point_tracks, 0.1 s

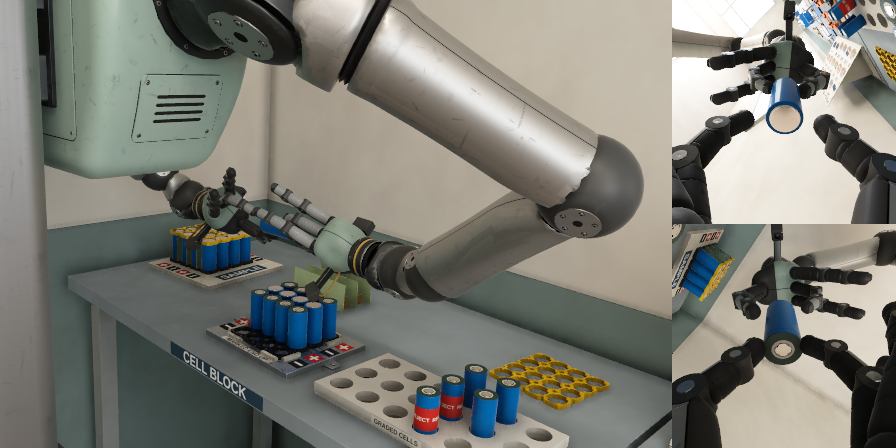R -66 14 1135, -70 -23 68, -45 -59 -67, 25, tips 0 -23 144, 23 80 145, 0 20 145, -23 84 143. L -128 -3 1198, 68 19 -71, 49 60 63, 46, tips 0 33 144, 23 -103 129, 0 -31 146, -23 -102 129. Base. Camera 511, 5 -97 -25
0: (347.1, 250.4, 1.054)
1: (301.2, 239.3, 1.150)
2: (287.6, 223.1, 1.120)
3: (0.000, -0.023, 0.144)
4: (0.023, 0.080, 0.145)
5: (0.000, 0.020, 0.145)
6: (-0.023, 0.084, 0.143)
10: (220.8, 208.9, 1.283)
11: (270.7, 232.8, 1.219)
12: (249.1, 209.2, 1.177)
13: (0.000, 0.033, 0.144)
14: (0.023, -0.103, 0.129)
15: (0.000, -0.031, 0.146)
16: (-0.023, -0.102, 0.129)
base: (0.000, 0.000, 0.000)

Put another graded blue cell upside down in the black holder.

0: (347.1, 250.3, 1.054)
1: (299.0, 236.5, 1.145)
2: (289.9, 225.6, 1.125)
3: (0.000, 0.001, 0.133)
5: (0.000, -0.015, 0.128)
6: (-0.023, 0.089, 0.140)
10: (221.3, 209.7, 1.282)
11: (271.5, 232.8, 1.217)
12: (250.1, 209.5, 1.176)
13: (0.000, 0.032, 0.145)
15: (0.000, -0.030, 0.147)
